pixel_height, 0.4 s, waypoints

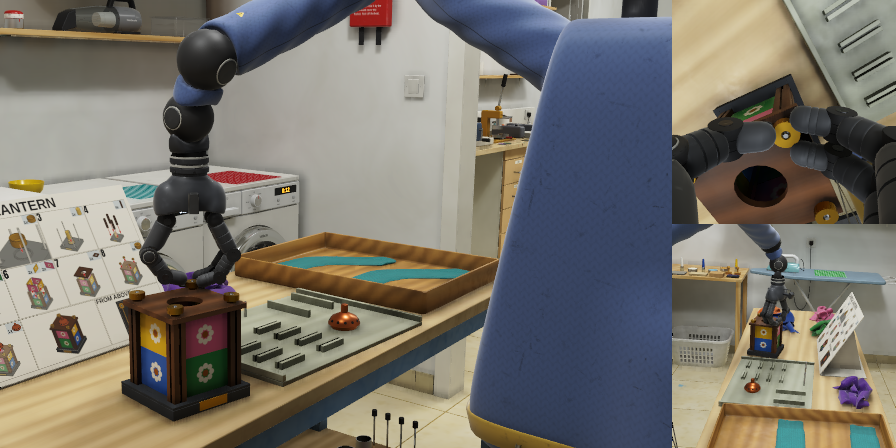R -223 348 1279, 0 100 1, 96 0 29, 10, tips 0 -18 158, 15 14 161, -15 16 161. Camera 506, 0 19 98, 100 -2 0

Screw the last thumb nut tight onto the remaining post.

R190284157500596500490t500510494i500491494m500488493
